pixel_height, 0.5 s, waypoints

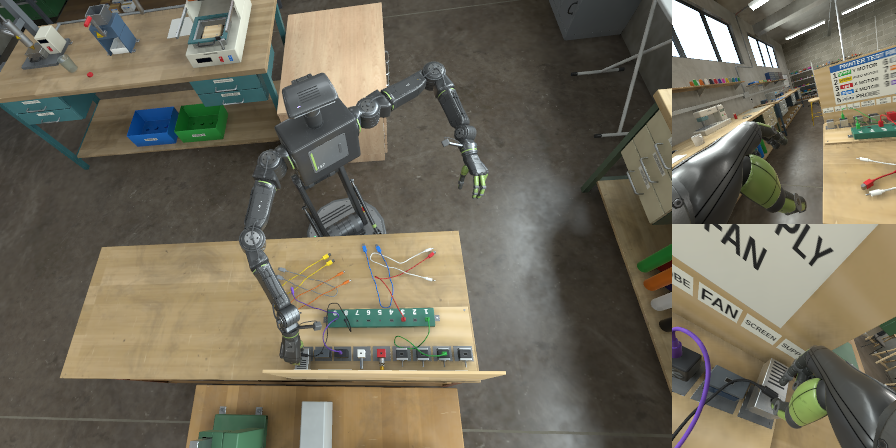R -343 1404 153, 0 100 0, -13 0 -99, 10, tips 15 29 124, 15 64 125, 6 44 75, -10 40 66, -21 39 59. L 332 1264 731, -18 79 -59, -43 48 77, 79, tips 15 0 125, 24 -93 126, 6 -95 126, -10 -40 66, -22 -39 59. Base. Camera 1492, -13 89 44, 99 15 0

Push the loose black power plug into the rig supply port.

R301354067500501501501t500500500i500501500m500500500r500500500l500500500 L467190228500500500461t500480499i500520499m500522499r500500499l500500500
